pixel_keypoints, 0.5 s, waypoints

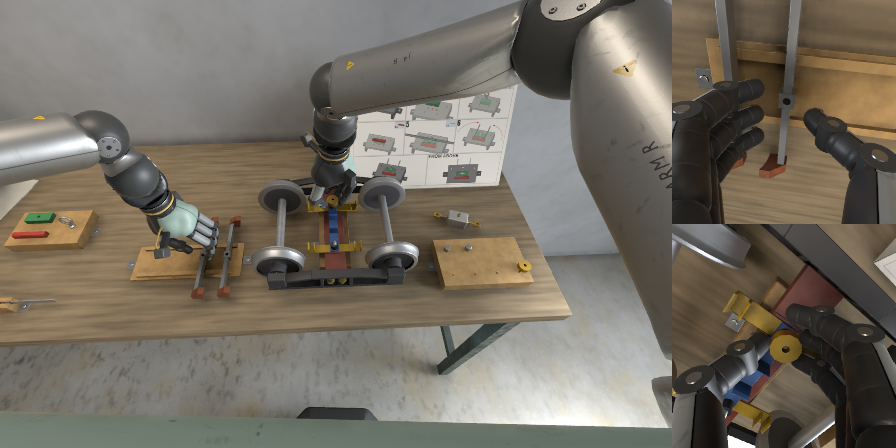R -13 -61 736, -5 50 87, 71 -59 38, 24, tips 0 -21 145, 23 11 146, 0 20 147, -23 12 147. L -310 53 720, 12 58 81, -99 11 7, 32, tips 0 25 145, 23 -24 146, 0 -24 147, -23 -24 146. Base. Head 1 54. Camera 678, 0 -58 -81

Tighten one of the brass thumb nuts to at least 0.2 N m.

R492407503489457516501459489t500511496i500493498m500492498r500494498 L334486500349535500374532499t500500500i500500500m500500500r500500500 E500500
